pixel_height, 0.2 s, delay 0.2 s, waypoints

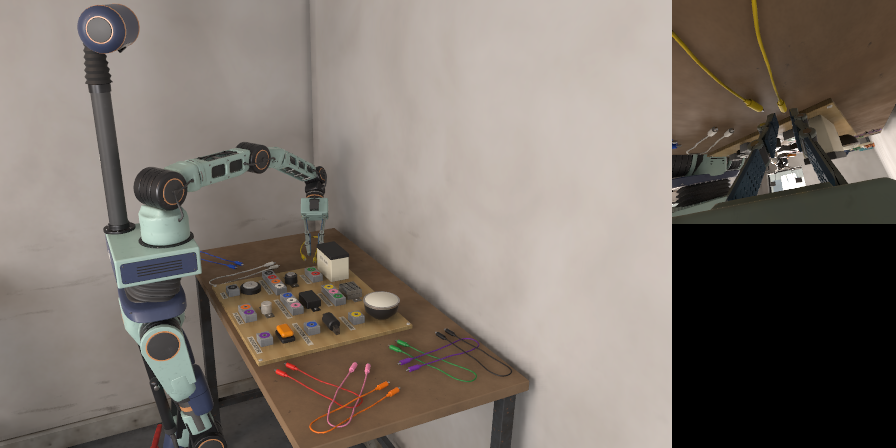R -85 831 1998, 0 71 -70, 100 0 -1, 22. Base. Camera 873, 0 35 94, 100 1 0

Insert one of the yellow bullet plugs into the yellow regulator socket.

R314251031500500500500 B500500500
